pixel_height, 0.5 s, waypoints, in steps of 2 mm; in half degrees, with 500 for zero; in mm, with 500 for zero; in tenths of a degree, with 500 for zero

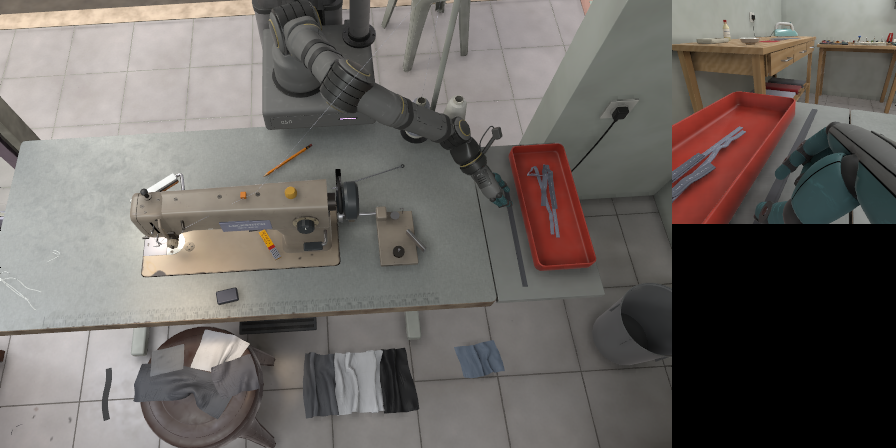R 394 1152 611, 70 71 2, 4 -1 -100, 15, tips 13 20 105, 13 58 105, 5 37 62. Base. Camera 1942, -2 91 42, 100 2 0

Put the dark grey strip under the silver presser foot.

R508202385500501500499t500502500i499499500m500500500 B500500500
